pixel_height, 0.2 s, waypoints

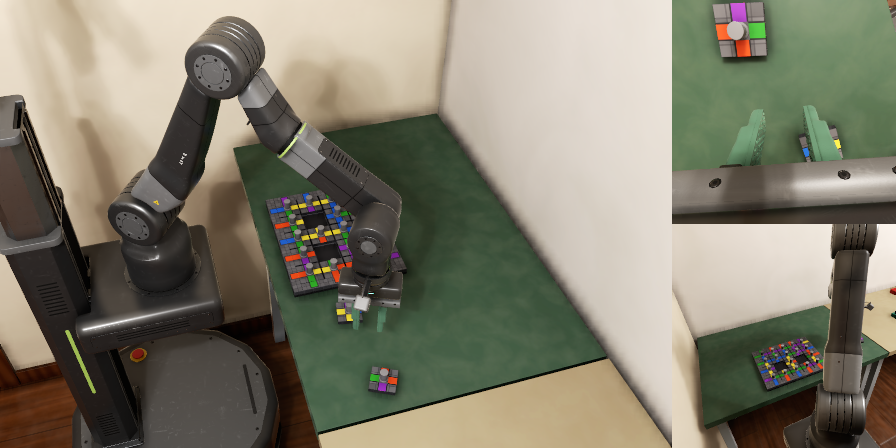R 62 1005 792, -1 100 -5, -99 0 13, 34. Base. Camera 1079, 0 69 73, 100 0 0

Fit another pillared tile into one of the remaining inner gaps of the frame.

R378344071503500499500 B500500500
